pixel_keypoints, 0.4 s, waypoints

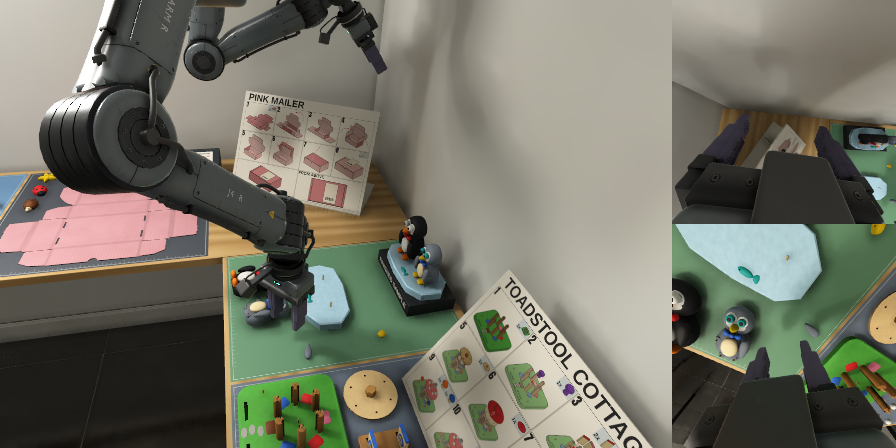R -95 182 864, -5 81 59, 81 37 -45, 45. L 108 -436 1172, 52 64 57, 15 59 -79, 94. Base. Camera 1514, 5 -81 -59

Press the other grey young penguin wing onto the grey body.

R469585482465633496473671471 L517197500
